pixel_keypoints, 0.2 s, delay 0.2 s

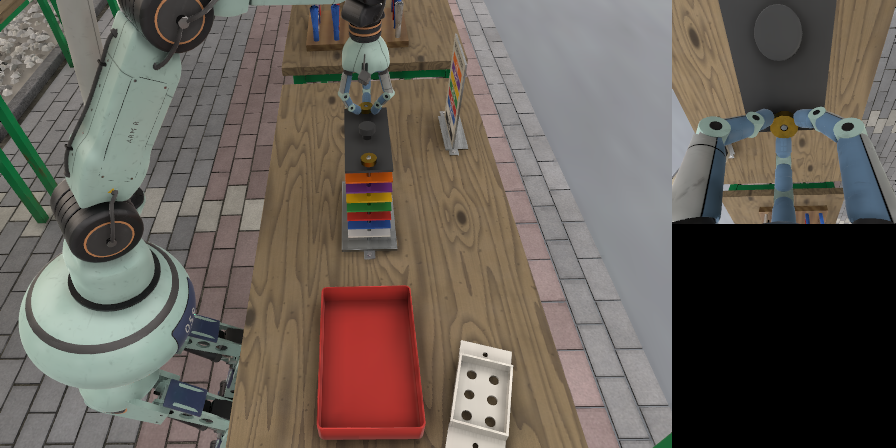R 62 -247 1013, 6 68 73, -83 -37 41, 24, tips 0 -21 146, 17 10 146, -17 9 145. Base. Camera 823, -5 -68 -73

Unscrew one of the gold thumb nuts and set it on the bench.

R528239499535318511522323488t500507497i491493496m510495496 B500500500
